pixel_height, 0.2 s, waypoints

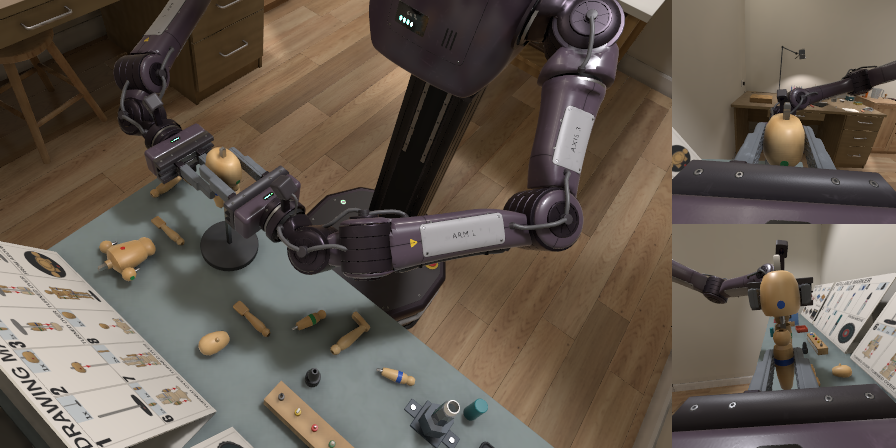R -114 665 525, 73 0 -68, -68 0 -73, 23. L -100 592 509, -73 0 68, 68 0 73, 46. Base. Camera 827, 11 81 57, 99 -13 0

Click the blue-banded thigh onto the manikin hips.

R214182168502500503477 L221164235500500500490
